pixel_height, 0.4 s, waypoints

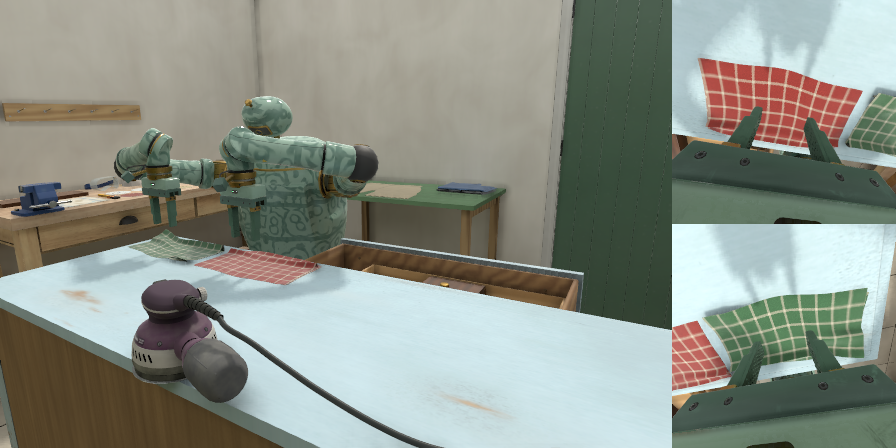R -485 260 1224, 0 100 0, -83 0 56, 59. L -226 261 1054, 0 100 1, -82 -1 57, 59. Base. Camera 486, -1 22 97, 100 2 0

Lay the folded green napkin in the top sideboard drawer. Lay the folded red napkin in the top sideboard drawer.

R171245147500505500500 L251262148499496500500 B500500500
